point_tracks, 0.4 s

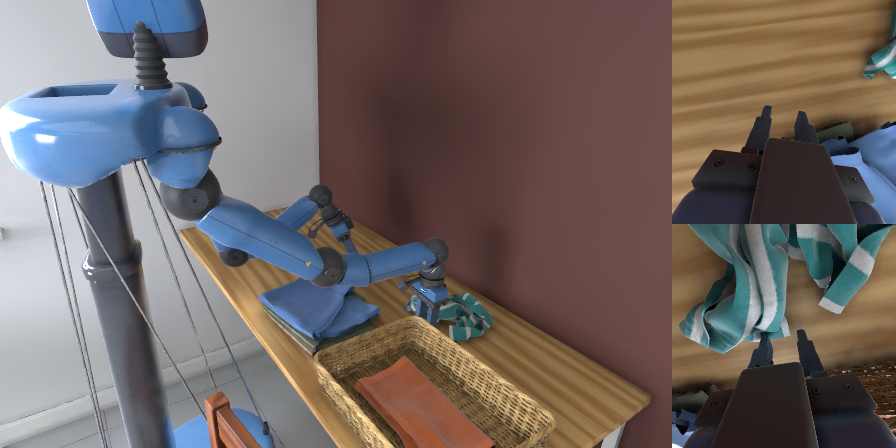R 259 275 1323, -2 91 42, 48 38 -79, 37. L 53 88 1536, 45 78 43, 19 39 -90, 35. Base. Camera 805, 0 -92 -39
0: (429.8, 283.2, 1.272)
1: (419.0, 313.4, 1.345)
2: (431.6, 324.2, 1.301)
10: (334.8, 221.1, 1.485)
11: (352.9, 253.0, 1.512)
12: (349.2, 245.7, 1.561)
base: (0.000, 0.000, 0.000)

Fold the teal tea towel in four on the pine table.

0: (429.8, 283.9, 1.272)
1: (419.0, 314.1, 1.345)
2: (431.7, 324.9, 1.301)
10: (334.4, 220.6, 1.487)
11: (352.4, 252.5, 1.514)
12: (348.7, 245.2, 1.563)
